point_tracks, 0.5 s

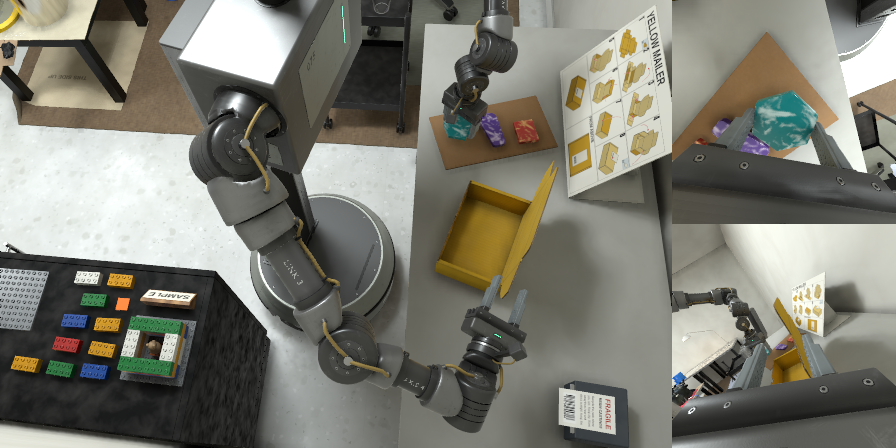R 350 130 1067, 44 -83 33, 87 49 7, 51. L 339 -272 1454, 7 41 91, -70 -63 34, 77. Base. Camera 2101, -7 -41 -91
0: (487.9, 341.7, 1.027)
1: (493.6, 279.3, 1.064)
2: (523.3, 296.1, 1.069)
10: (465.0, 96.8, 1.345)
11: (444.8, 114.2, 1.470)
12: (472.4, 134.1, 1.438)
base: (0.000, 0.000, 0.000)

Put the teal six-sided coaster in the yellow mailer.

0: (487.7, 341.8, 1.026)
1: (493.4, 279.3, 1.064)
2: (523.0, 296.1, 1.069)
10: (470.7, 102.5, 1.311)
11: (451.2, 120.7, 1.436)
12: (476.4, 139.6, 1.405)
